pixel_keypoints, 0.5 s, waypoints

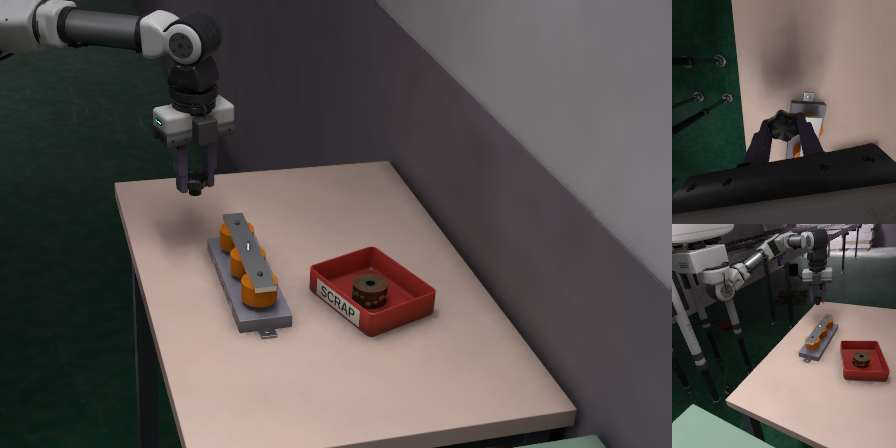R -212 -66 1684, -4 88 48, 84 -23 50, 33. Camera 882, 5 -88 -48

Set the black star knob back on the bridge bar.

R407362451402480457413474448
